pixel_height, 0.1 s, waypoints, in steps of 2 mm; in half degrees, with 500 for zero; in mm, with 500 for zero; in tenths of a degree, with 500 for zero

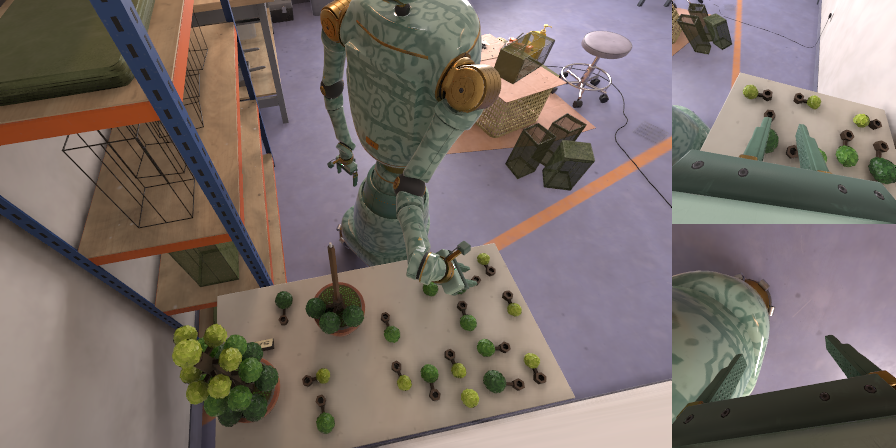R -8 1294 1145, 1 100 -1, -64 1 77, 110. L 326 883 401, 73 66 16, 21 0 -98, 35. Base. Camera 1715, -4 83 55, 100 5 0

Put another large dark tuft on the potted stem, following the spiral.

R346176211500500500500 L473275409500474501500 B499501500
